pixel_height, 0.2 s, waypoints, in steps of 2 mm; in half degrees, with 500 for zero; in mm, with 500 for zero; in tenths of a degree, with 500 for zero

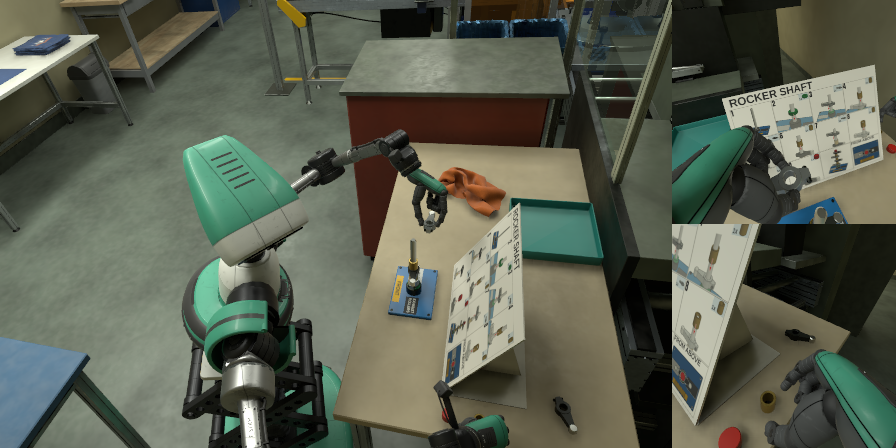R 185 1010 461, -6 87 50, 99 1 11, 26, tips 15 19 124, 15 75 126, 6 44 74, -10 41 66, -21 39 59. L 147 818 903, -13 86 -49, -97 0 24, 13, tips 16 -28 124, 16 -67 125, 7 -45 63, -10 -43 55, -22 -42 51. Base. Camera 1922, -8 66 75, 99 12 0

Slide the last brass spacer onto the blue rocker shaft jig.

R479417447t500500500i500500500m500500500r500500499l500500500 L418227549500500500487t502482494i503519494m500500500r500500500l500500500 B500500500
